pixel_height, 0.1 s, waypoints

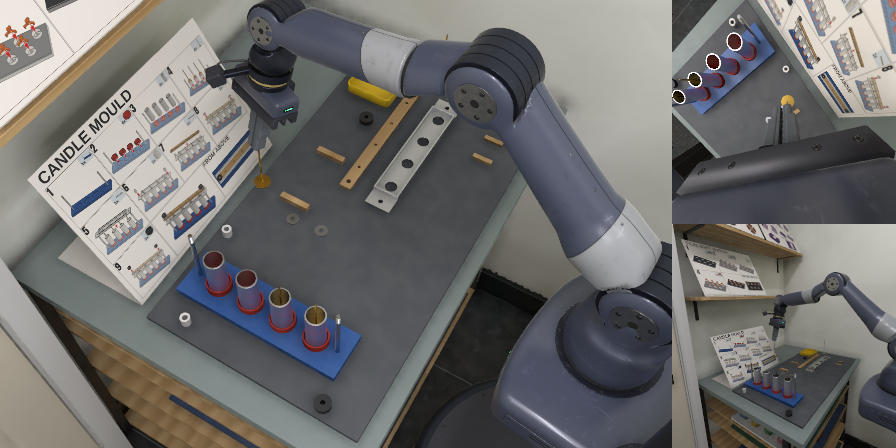R -119 935 792, -20 97 -16, -62 0 78, 2. Base. Camera 1166, 1 83 56, 100 -1 0

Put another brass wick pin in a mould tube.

R233169238499496500498 B500499500
